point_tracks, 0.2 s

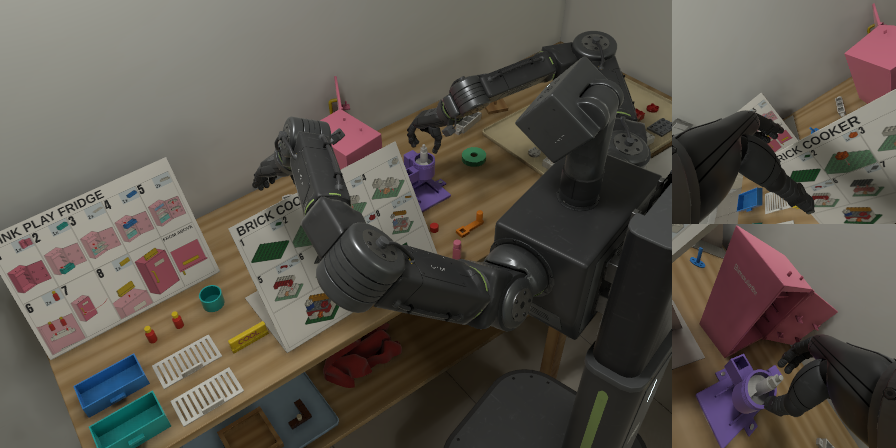R 215 -189 1598, 6 67 74, -82 -39 42, 40, tips 12 13 105, 20 66 105, 6 66 106, -8 34 55, -18 32 50. L -94 -64 1270, 11 70 70, 73 42 -54, 81, tips 13 10 103, 18 -89 104, 3 -90 105, -11 -90 102, -24 -88 86. Base. Camera 1178, -10 -70 -70
0: (426.0, 104.8, 1.509)
1: (435.2, 148.9, 1.586)
2: (413.2, 140.4, 1.611)
3: (0.012, 0.013, 0.105)
4: (0.020, 0.066, 0.105)
5: (0.006, 0.066, 0.106)
6: (-0.008, 0.034, 0.055)
7: (-0.018, 0.032, 0.050)
10: (275.7, 140.2, 1.186)
11: (304.7, 200.4, 1.243)
12: (268.5, 179.6, 1.297)
13: (0.013, 0.010, 0.103)
14: (0.018, -0.089, 0.104)
15: (0.003, -0.090, 0.105)
16: (-0.011, -0.090, 0.102)
17: (-0.024, -0.088, 0.086)
base: (0.000, 0.000, 0.000)

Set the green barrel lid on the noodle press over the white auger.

0: (434.0, 89.3, 1.507)
1: (448.5, 136.6, 1.576)
2: (416.2, 123.6, 1.616)
3: (0.012, -0.005, 0.105)
4: (0.020, 0.081, 0.106)
5: (0.006, 0.083, 0.106)
10: (275.8, 140.4, 1.186)
11: (304.7, 200.6, 1.243)
12: (268.5, 179.8, 1.297)
